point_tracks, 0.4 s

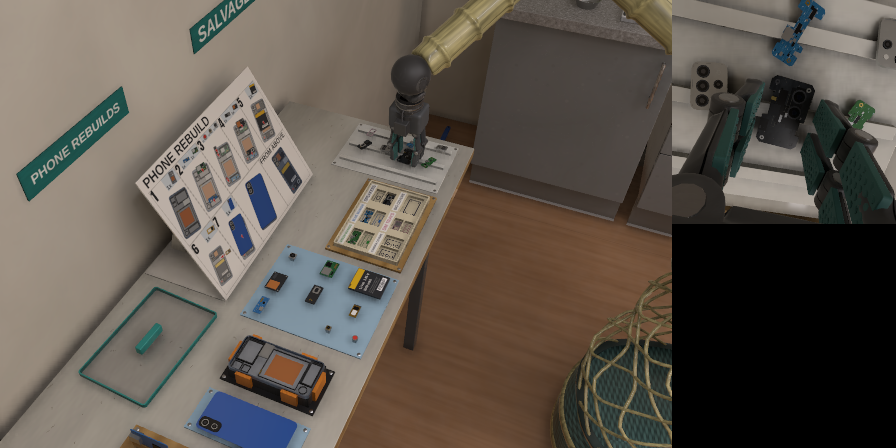R 173 -175 1632, 5 64 77, 88 34 -34, 43. Base. Camera 1904, 0 -71 -70
0: (408.0, 113.2, 1.541)
1: (394.5, 147.0, 1.643)
2: (418.0, 155.0, 1.622)
base: (0.000, 0.000, 0.000)

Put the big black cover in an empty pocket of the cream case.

0: (407.8, 113.9, 1.542)
1: (396.6, 148.6, 1.642)
2: (415.3, 154.9, 1.626)
